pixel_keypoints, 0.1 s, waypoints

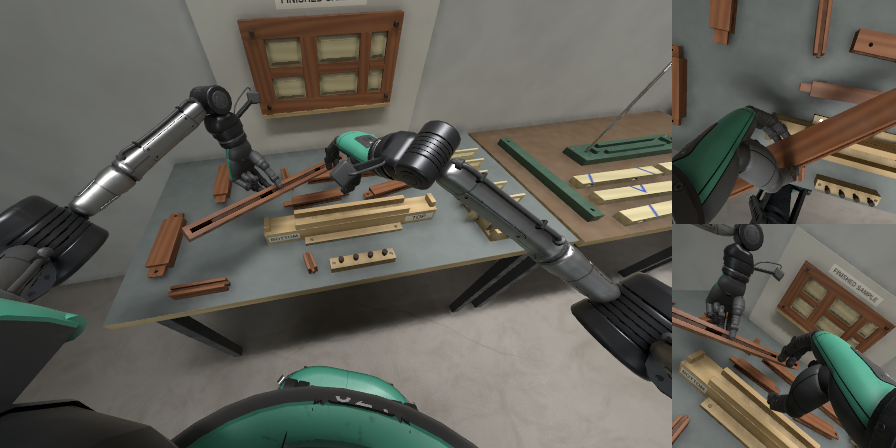R 7 -100 468, -25 36 90, -40 -88 24, 46, tips 15 16 124, 24 77 125, 6 78 125, -10 40 66, -22 39 59. L -159 -94 578, 69 67 28, 55 -24 -80, 36, tips 15 -21 124, 23 -72 125, 7 -72 125, -10 -42 56, -22 -42 51. Base. Head 10 46. Camera 1318, -2 -63 -78

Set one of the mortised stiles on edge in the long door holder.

R501368530490445530474403515t500501500i500500500m500499500r500500500l500500501 L408399515446445499442454483t503467488i499519495m499517494r500500500l500500500 B500500500
